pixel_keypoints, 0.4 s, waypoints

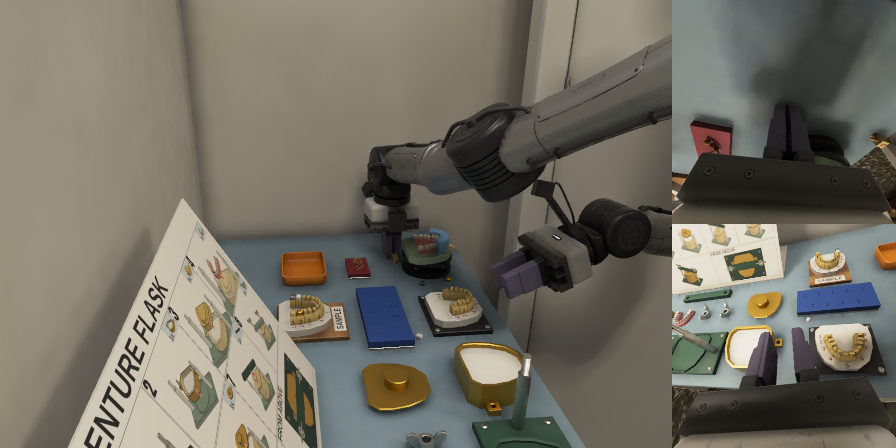R 243 78 812, -90 42 -6, -22 -34 91, 21. L 107 50 1123, 1 92 39, 98 -9 18, 3. Base. Camera 501, -1 -92 -39

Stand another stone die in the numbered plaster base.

L555443496558528496548529497 B500500500
